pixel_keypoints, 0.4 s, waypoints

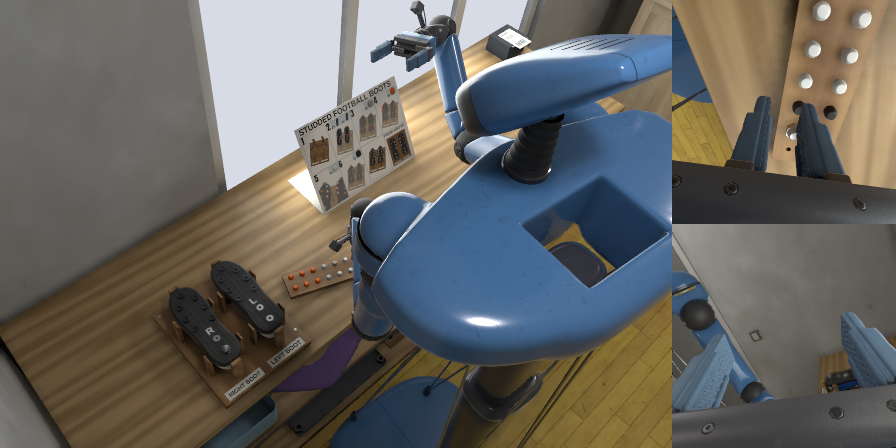R 136 -395 1512, -63 51 -59, -77 -34 54, 94. L 65 107 1814, -5 62 78, -36 -74 57, 25. Base. Camera 2388, 4 -61 -79

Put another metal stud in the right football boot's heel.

R582230500 L539511529533539528538556528 B500500500
